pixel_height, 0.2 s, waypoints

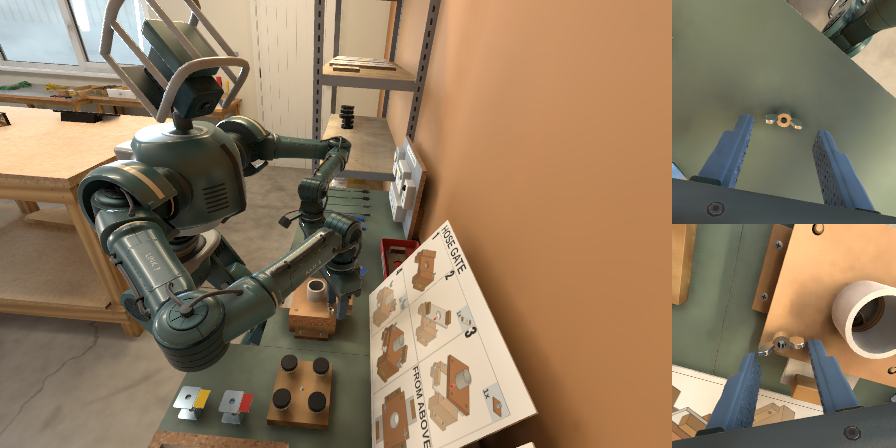R 32 528 492, 1 100 0, -46 0 89, 40. L -44 563 738, 0 100 -1, -36 0 93, 50. Base. Camera 606, 3 53 85, 100 -6 0

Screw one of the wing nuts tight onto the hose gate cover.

R341308079500500500500 L310251042 B500500500
